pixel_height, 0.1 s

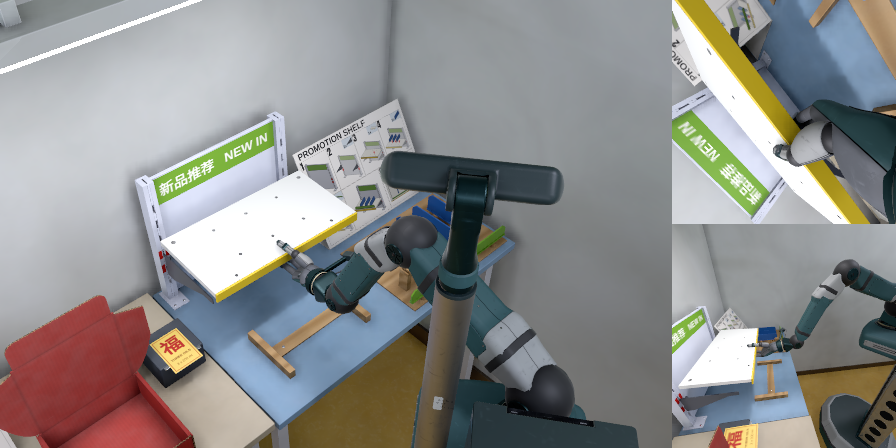R -139 1223 1260, -67 -42 61, -19 90 40, 11, tips 16 46 123, 20 73 125, 3 71 125. Base. Camera 1466, 0 68 74, 100 0 0

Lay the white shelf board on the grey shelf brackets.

R273243226502500501489t500527485i500477494m502486495 B500500500
